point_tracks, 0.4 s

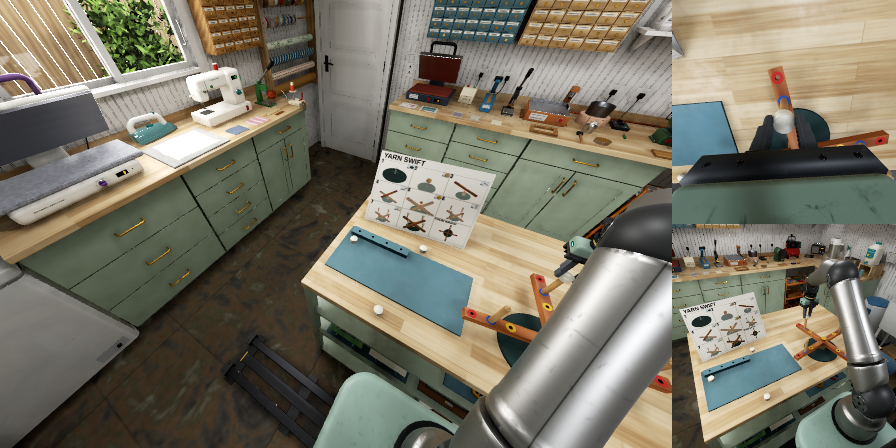R 649 145 627, 0 68 73, 85 38 -36, 30. Base. Camera 727, 0 -68 -73
0: (604.6, 249.1, 0.539)
1: (556.2, 270.7, 0.636)
2: (578.2, 279.0, 0.618)
base: (0.000, 0.000, 0.000)

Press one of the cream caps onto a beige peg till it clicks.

0: (602.0, 250.9, 0.545)
1: (556.5, 272.8, 0.639)
2: (574.0, 279.5, 0.625)
